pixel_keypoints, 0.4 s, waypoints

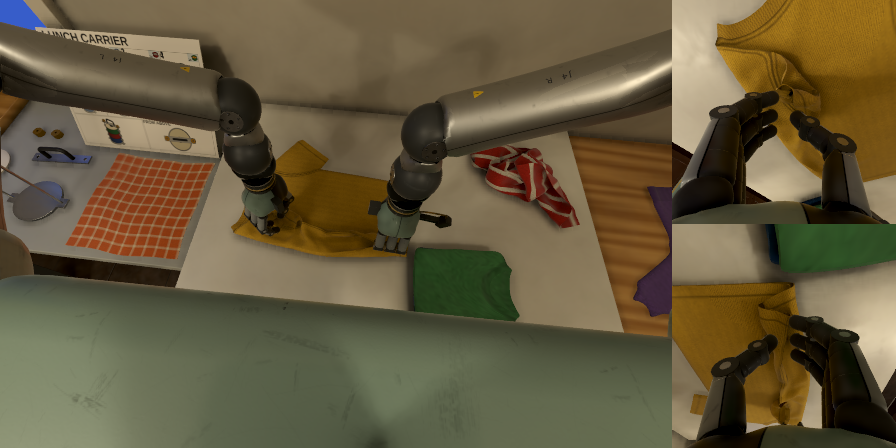R 117 28 660, -2 44 90, -16 88 -44, 13, tips 0 -16 145, 23 14 146, 0 14 146, -23 14 146. L -141 -14 683, 0 44 90, 73 -62 30, 13, tips 0 16 145, 23 -15 147, 0 -15 147, -23 -15 146. Base. Head 6 64. Camera 1495, 0 -43 -90

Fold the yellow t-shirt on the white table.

R561484506551514503549529507t500500500i500500500m500500501r500500500 L427454504443485507433505499t500501500i500500500m500500500r500499500 B500500500
